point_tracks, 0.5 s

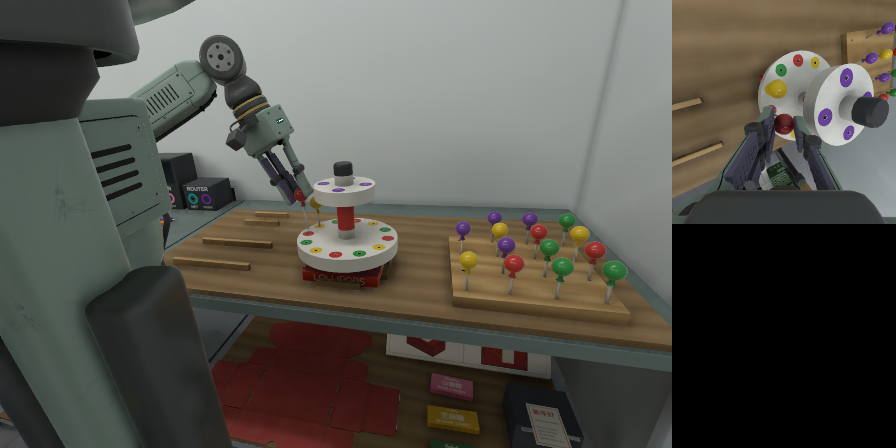R -71 -65 624, 47 84 27, 77 -24 -59, 24. Base. Camera 335, -6 -92 -38
0: (263.2, 130.0, 0.591)
1: (289.1, 191.8, 0.637)
2: (305.6, 184.8, 0.611)
base: (0.000, 0.000, 0.000)

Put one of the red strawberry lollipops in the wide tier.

0: (262.5, 132.4, 0.591)
1: (289.5, 193.6, 0.636)
2: (304.7, 186.9, 0.612)
